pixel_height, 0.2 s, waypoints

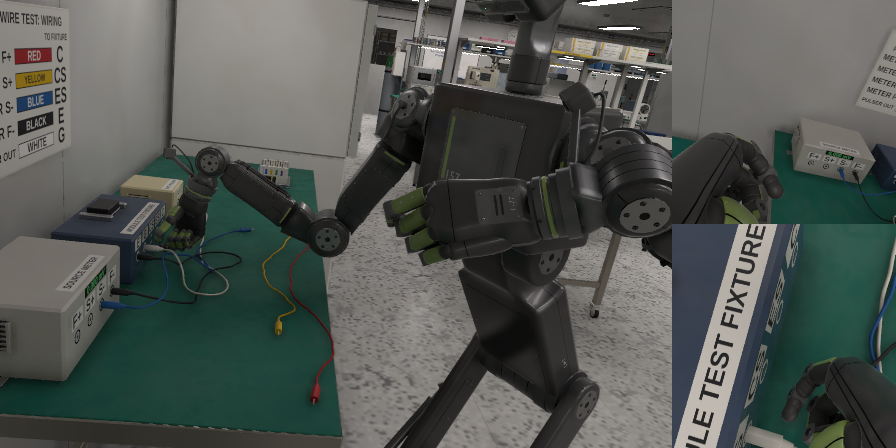R -325 462 1110, -43 64 -64, 2 71 70, 13, tips 18 27 107, 20 67 108, 7 45 68, -10 41 61, -22 40 55. L 110 177 577, -35 58 73, 92 8 38, 14, tips 17 -27 107, 18 -67 108, 6 -44 74, -10 -40 66, -21 -39 60. Base. Camera 512, 4 31 95, 99 -13 0

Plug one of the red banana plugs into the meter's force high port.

R158246051500500500499t500500500i498499500m500499505r500500502l500500502 L412226335500500500501t500500500i500500500m500500500r500500500l500500500 B500500500
